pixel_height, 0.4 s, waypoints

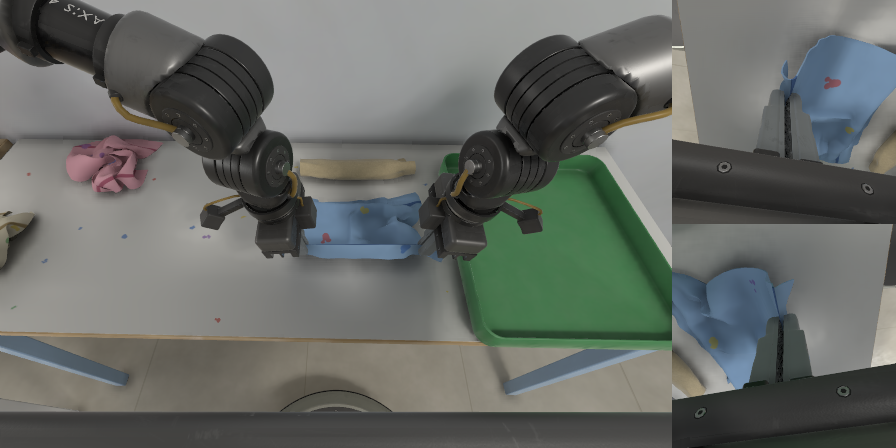R 147 451 273, -17 98 9, -3 9 -100, 2. L -58 453 275, 17 98 8, 2 -8 100, 2. Base. Head 0 55. Camera 566, 0 82 57, 100 0 0

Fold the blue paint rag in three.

R430211163500500500501 L298210161500500500501 B500500500
